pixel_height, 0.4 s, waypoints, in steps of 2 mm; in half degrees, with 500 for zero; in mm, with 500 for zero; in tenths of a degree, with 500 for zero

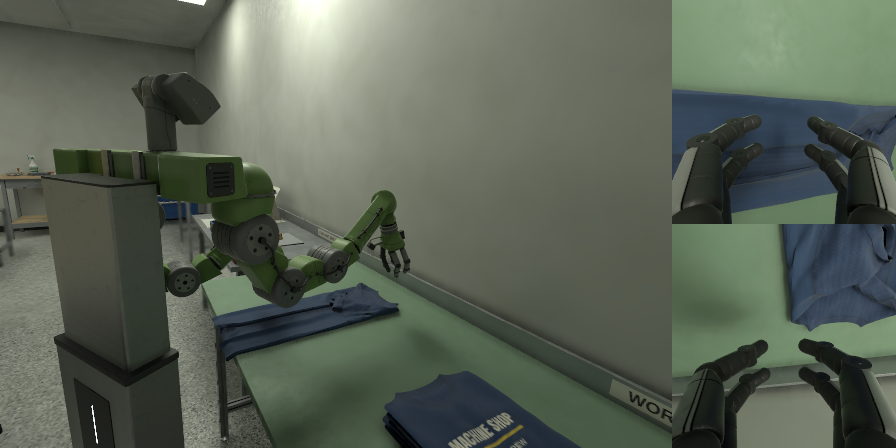R 227 425 1186, 25 96 13, -40 -2 91, 33, tips 18 -25 147, 18 24 146, -18 25 146, -18 -25 147. L -207 495 1226, 16 96 22, 80 -26 53, 50, tips 18 33 147, 18 -33 146, -18 -33 147, -18 33 146. Base. Camera 1435, 1 22 98, 100 -3 0

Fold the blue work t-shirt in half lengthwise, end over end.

R396268505500500500501t500500500i500500500m500500500r500499500 L276280470500500500501t500500500i500500500m500500500r500500500 B575561362
